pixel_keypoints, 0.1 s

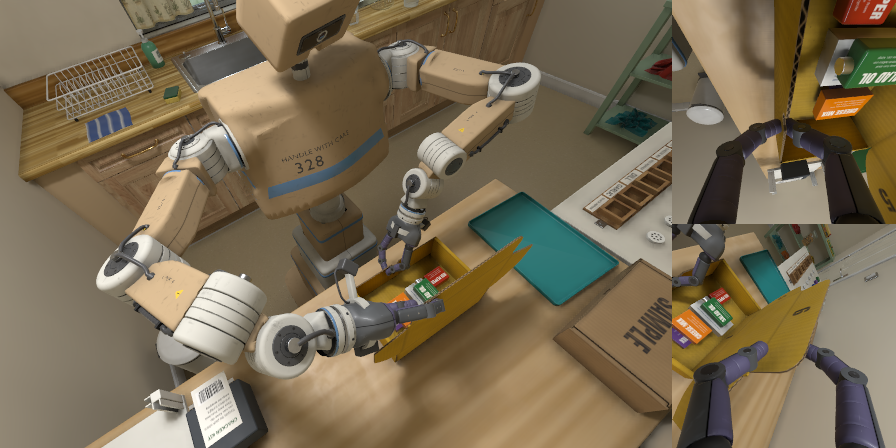R 134 126 466, 84 -4 54, 52 -24 -82, 34, tips 0 -25 146, 0 25 147. L 132 114 759, -25 86 45, 58 50 -64, 0, tips 0 5 145, 0 -8 145. Base. Camera 1609, -12 -59 -80

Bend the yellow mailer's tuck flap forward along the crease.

R522644505571625504597613503t500500500i500500500 L567505500553569499548562500t500481489i500527484 B500500500
